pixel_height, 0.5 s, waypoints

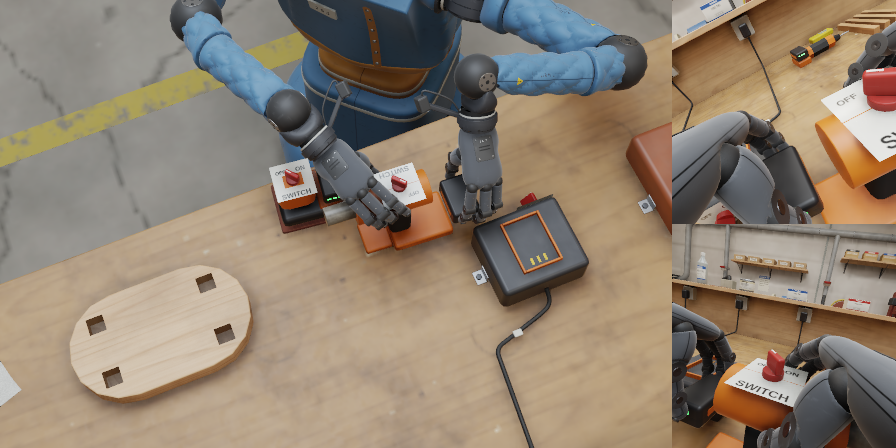R 10 1585 753, 60 79 -12, 31 -37 -88, 62, tips 18 10 124, 28 94 124, 6 82 124, -16 82 121. L 131 1621 772, -21 97 -8, -33 0 94, 69, tips 17 -6 124, 28 -91 125, 6 -92 125, -16 -85 121. Camera 1733, -5 91 41, 100 5 0

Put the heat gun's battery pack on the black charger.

R388196148499500500532t500481499i501511500m500519501r499519500 L502205148499497501485t505460493i498525498m500514498r500500500
